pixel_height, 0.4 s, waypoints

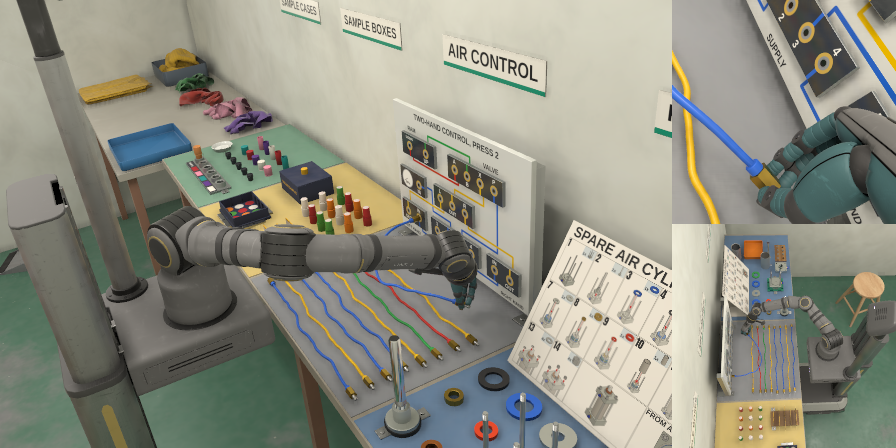R 168 834 1132, -5 100 0, 52 2 86, 7, tips 13 29 104, 18 50 106, 4 47 104. Base. Camera 881, -6 48 88, 99 12 0

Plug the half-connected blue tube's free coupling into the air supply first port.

R462313019500500494493t503511496i499491497m500498499 B500500500
